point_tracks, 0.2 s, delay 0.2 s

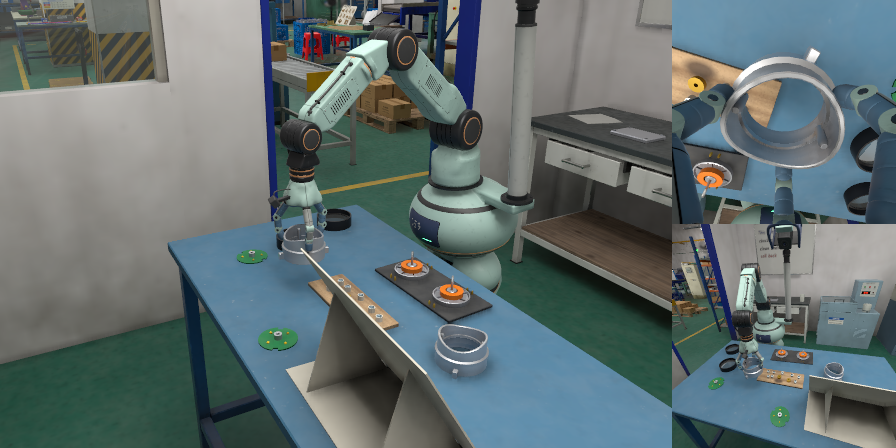R -80 31 1477, 0 92 39, -28 -37 89, 92, tips 0 -55 147, 46 26 147, -47 27 147. Base. Camera 749, 0 -92 -39
0: (301.3, 189.5, 1.431)
1: (307.9, 244.6, 1.428)
2: (297.5, 226.9, 1.527)
3: (0.000, -0.055, 0.147)
4: (0.046, 0.026, 0.147)
5: (-0.047, 0.027, 0.147)
base: (0.000, 0.000, 0.000)

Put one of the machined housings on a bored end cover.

0: (346.0, 184.2, 1.460)
1: (353.5, 236.8, 1.465)
2: (339.5, 222.3, 1.550)
3: (0.000, -0.031, 0.144)
4: (0.016, 0.009, 0.140)
5: (-0.018, 0.010, 0.141)
